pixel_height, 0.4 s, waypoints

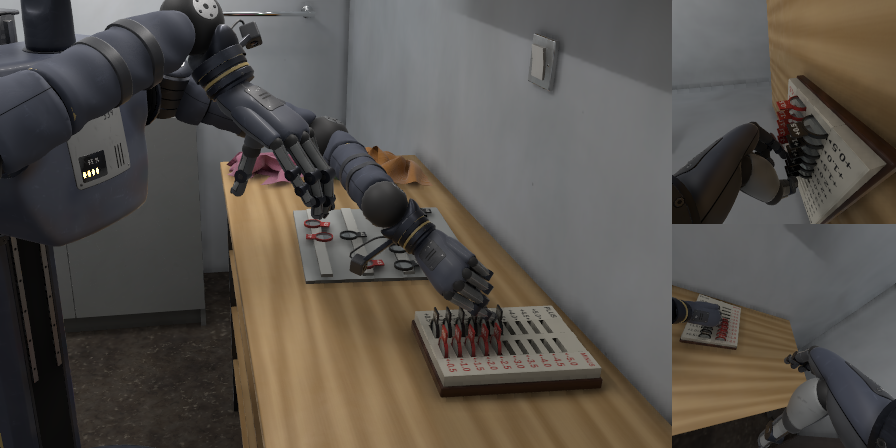R -57 313 818, 0 100 0, 92 0 -40, 96, tips 15 -12 123, 21 106 124, 4 106 125, -13 107 122, -28 104 102. L 243 553 985, 79 61 8, -10 1 99, 16, tips 15 -25 124, 15 -69 126, 6 -43 69, -9 -39 63, -22 -39 56. Base. Camera 627, 1 39 92, 100 -3 0

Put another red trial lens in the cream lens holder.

L485287092499501507500t500499500i500501500m500500502r500500502l500500503 B500500500
